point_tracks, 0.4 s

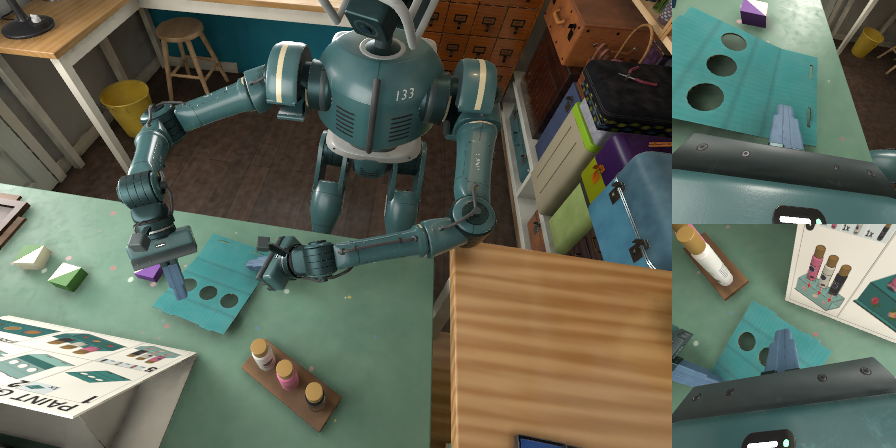R -305 134 693, 22 94 27, -91 30 -30, 0. L -189 94 808, -76 13 63, 35 -74 57, 0. Base. Camera 725, 1 -59 -81
0: (158.1, 234.5, 0.660)
1: (184.9, 289.6, 0.696)
2: (174.3, 293.2, 0.690)
10: (288.0, 260.9, 0.732)
11: (254.5, 260.5, 0.814)
12: (250.3, 267.5, 0.802)
base: (0.000, 0.000, 0.000)

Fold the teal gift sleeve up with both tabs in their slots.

0: (129.6, 265.9, 0.621)
1: (175.1, 309.5, 0.679)
2: (165.9, 317.0, 0.669)
10: (288.1, 263.6, 0.741)
11: (256.3, 263.3, 0.825)
12: (252.1, 270.4, 0.813)
